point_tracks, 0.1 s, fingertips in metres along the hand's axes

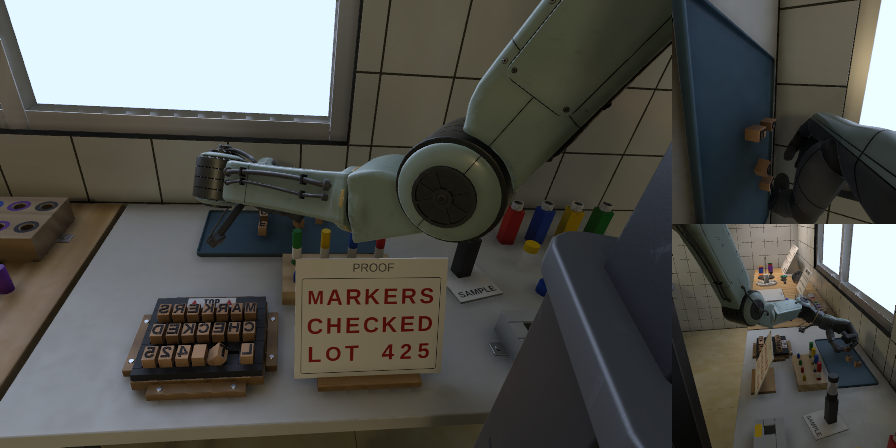R -80 -34 824, 66 35 67, -44 -53 72, 12, tips 22 34 128, 23 78 131, 8 52 89, -13 49 80. Base. Camera 470, 8 -84 -54
0: (248.2, 181.3, 0.744)
1: (298.5, 210.1, 0.812)
2: (292.6, 202.1, 0.835)
3 thumb: (0.022, 0.034, 0.128)
4 index: (0.023, 0.078, 0.131)
5 middle: (0.008, 0.052, 0.089)
6 ring: (-0.013, 0.049, 0.080)
base: (0.000, 0.000, 0.000)

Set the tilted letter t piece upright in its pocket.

0: (246.9, 177.3, 0.738)
1: (297.8, 206.7, 0.806)
2: (291.7, 198.5, 0.830)
3 thumb: (0.023, 0.033, 0.128)
4 index: (0.023, 0.078, 0.130)
6 ring: (-0.013, 0.049, 0.079)
